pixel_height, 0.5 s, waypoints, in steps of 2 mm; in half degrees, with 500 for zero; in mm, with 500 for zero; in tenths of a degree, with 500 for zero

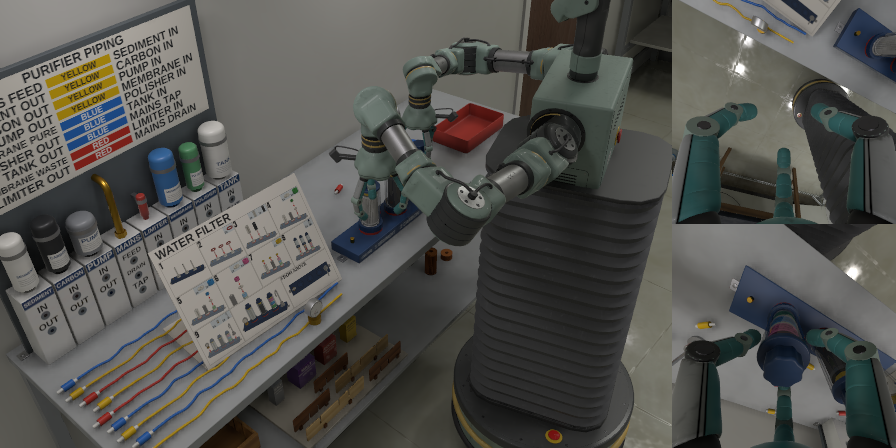R 168 1052 1699, 0 100 0, -66 0 -75, 59, tips 0 -38 147, 32 19 147, -33 19 147. L 35 896 1237, 0 100 1, -23 -1 97, 69, tips 0 43 147, 37 -21 147, -37 -21 147. Base. Camera 2017, -4 60 80, 100 6 0

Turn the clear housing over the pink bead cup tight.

R418151483500442500504t500499500i501501500m498501500 L377204561500500500501t500500500i500500500m500500500 B500500499
